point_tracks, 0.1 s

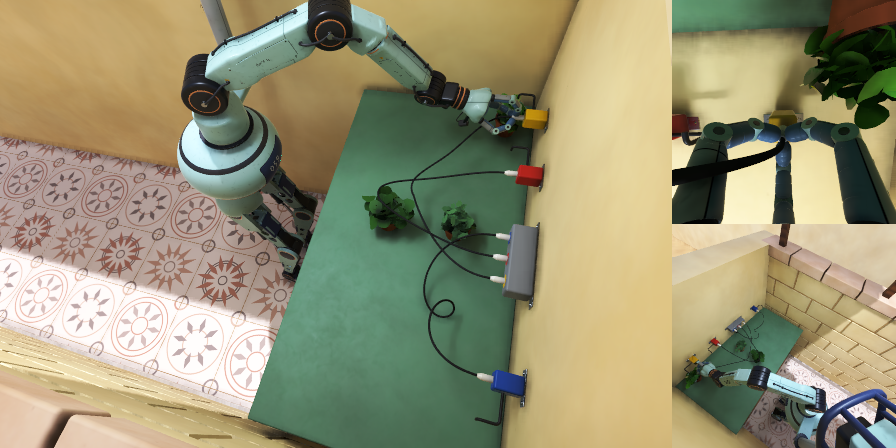R 497 -295 1104, 95 31 1, 31 -94 -13, 8, tips 0 -13 133, 10 4 133, -12 6 132. Base. Camera 1043, -15 -47 -87
0: (474.2, 102.4, 1.102)
1: (513.5, 121.1, 1.105)
2: (517.2, 111.2, 1.102)
3: (0.000, -0.013, 0.133)
4: (0.010, 0.004, 0.133)
5: (-0.012, 0.006, 0.132)
base: (0.000, 0.000, 0.000)

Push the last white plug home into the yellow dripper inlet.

0: (476.5, 103.0, 1.100)
1: (515.8, 121.7, 1.104)
2: (519.5, 112.2, 1.100)
3: (0.000, 0.004, 0.119)
4: (-0.015, -0.009, 0.109)
5: (0.012, -0.007, 0.111)
